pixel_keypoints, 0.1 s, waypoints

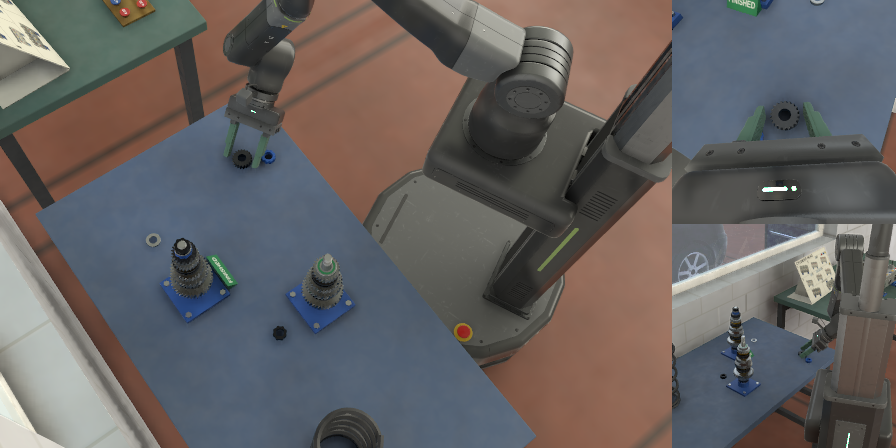R -198 -143 1563, -32 88 36, -92 -38 9, 54. Base. Camera 1397, 7 -41 -91

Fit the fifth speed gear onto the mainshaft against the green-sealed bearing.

R422318500415402501397391499 B500500500
